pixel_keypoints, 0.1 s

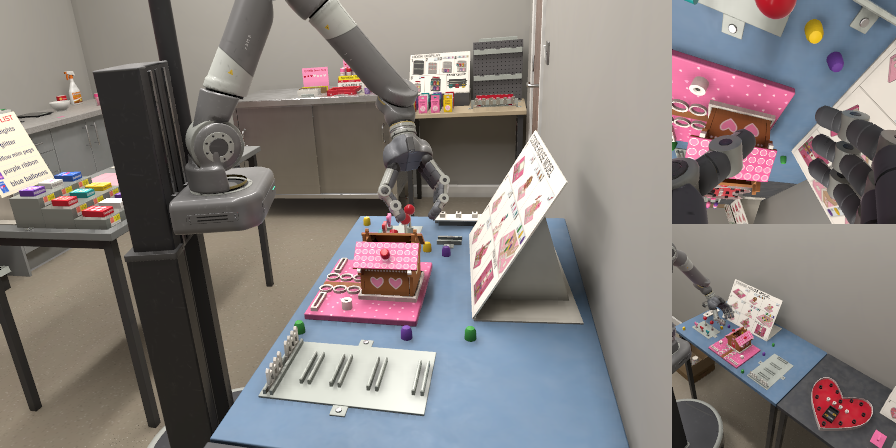R 183 -32 1254, 14 97 -22, 99 -14 4, 56, tips 0 -41 176, 30 38 178, 0 39 178, -30 38 178. Base. Camera 546, -9 -93 -34

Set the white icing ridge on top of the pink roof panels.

R576400514571479518604469526t500500500i500500500m500500500r500500500 B500500500
